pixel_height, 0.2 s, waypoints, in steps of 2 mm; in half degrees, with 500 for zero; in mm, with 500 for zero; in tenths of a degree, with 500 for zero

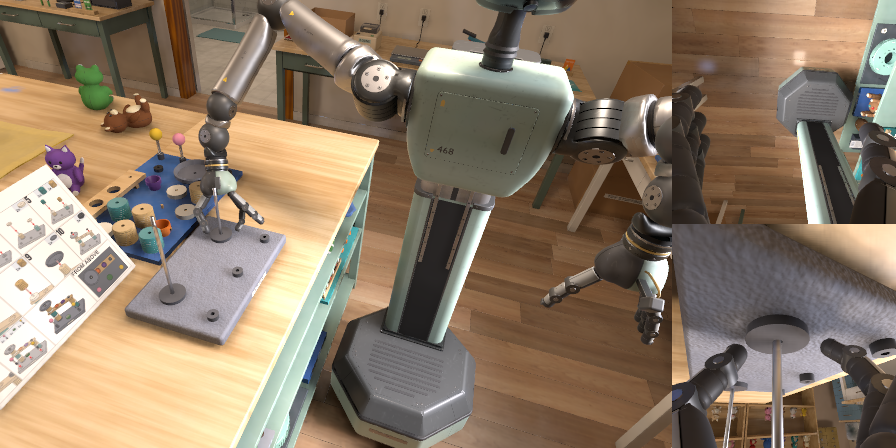R -255 715 847, 11 84 -52, 97 1 23, 62, tips 0 -41 145, 23 103 129, 0 39 146, -23 100 131. L 472 522 445, 0 100 0, -95 0 31, 126, tips 0 76 145, 23 -74 147, 0 -74 147, -23 -74 147. Base. Camera 1611, 4 63 78, 100 -7 0

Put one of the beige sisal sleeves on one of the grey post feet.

R219216457505508501499t500500500i500500500m500500500r500502498 L596311544500500500500 B500500500
